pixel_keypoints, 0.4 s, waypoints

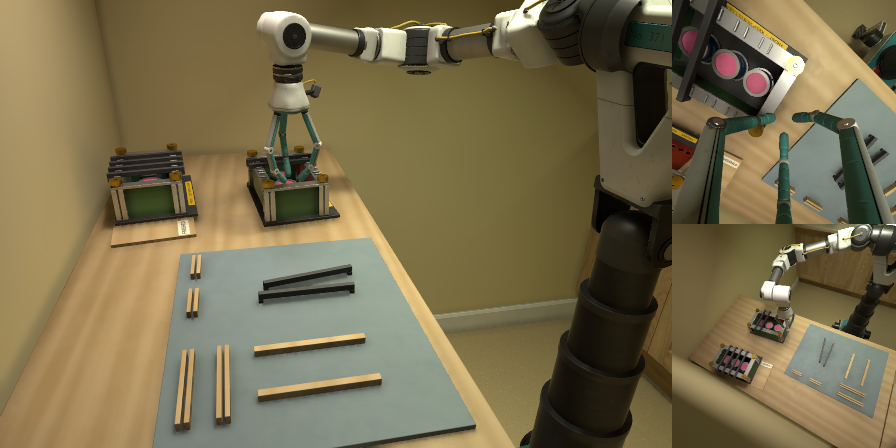R -99 -105 1102, -2 89 46, 34 43 -84, 29, tips 0 -21 199, 18 11 199, -18 10 199. Base. Camera 521, 1 -90 -44

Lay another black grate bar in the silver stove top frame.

R464401362461482373470498362t500500500i500500500m500500500 B500500500
